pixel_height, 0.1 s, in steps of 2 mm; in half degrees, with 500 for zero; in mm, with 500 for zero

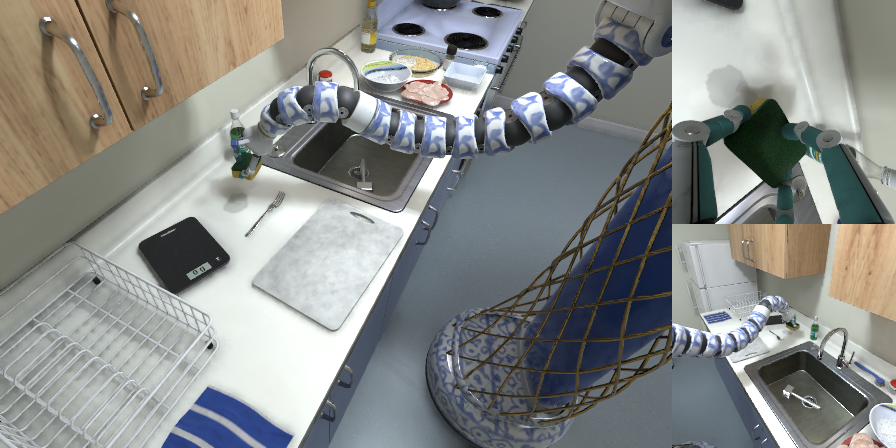R -272 701 911, -60 78 15, -16 -31 94, 57, tips 0 -50 147, 5 3 144, -45 28 147. Camera 1677, 1 73 68, 100 -2 0

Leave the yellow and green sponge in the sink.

R240158492500500500485t500503501i499499499m504495500
